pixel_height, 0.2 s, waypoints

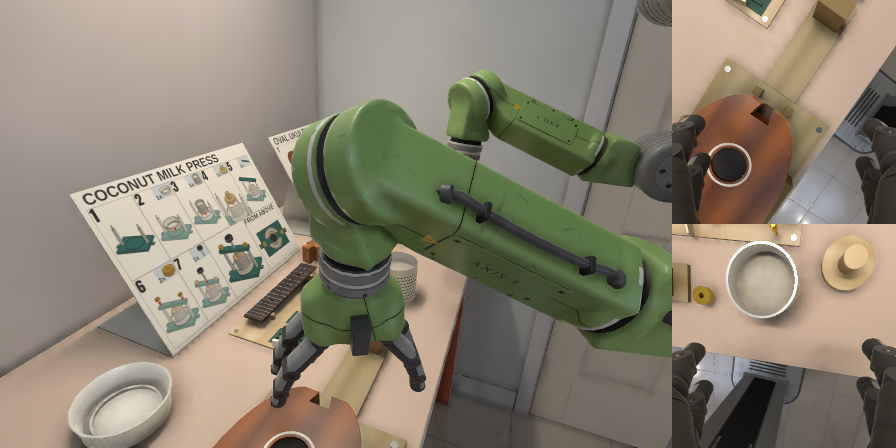R 202 313 655, -14 99 -8, 28 11 95, 126, tips 18 -74 147, 18 74 147, -18 74 147, -18 -74 147. L 8 314 313, -3 97 23, 99 0 13, 126, tips 18 74 147, 18 -74 147, -18 -74 147, -18 74 147. Base. Camera 440, 0 40 92, 100 1 0

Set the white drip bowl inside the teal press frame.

R443235127500500500500 L347372127500500500500 B542506529
